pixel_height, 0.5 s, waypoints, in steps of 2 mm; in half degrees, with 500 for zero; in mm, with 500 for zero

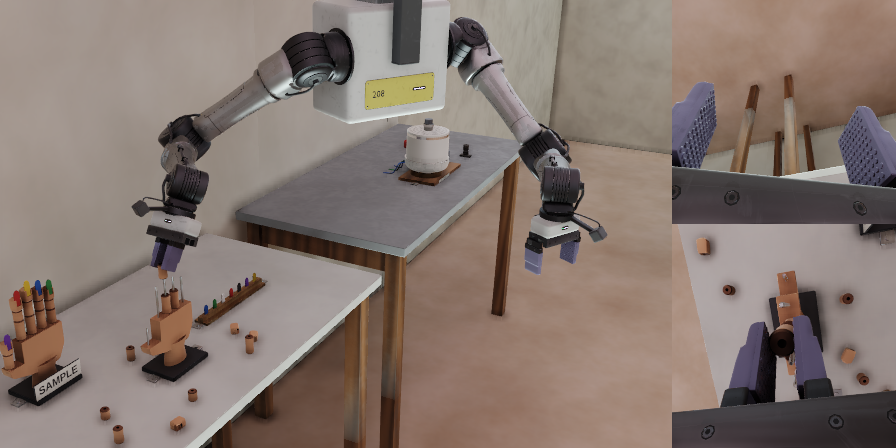R -354 694 1469, -26 85 -46, -87 0 49, 17. L 461 706 1516, 0 100 0, -85 0 -53, 94. Camera 1719, 0 38 93, 100 0 0

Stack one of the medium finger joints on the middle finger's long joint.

R164267508500502500483 L550260507500500500500
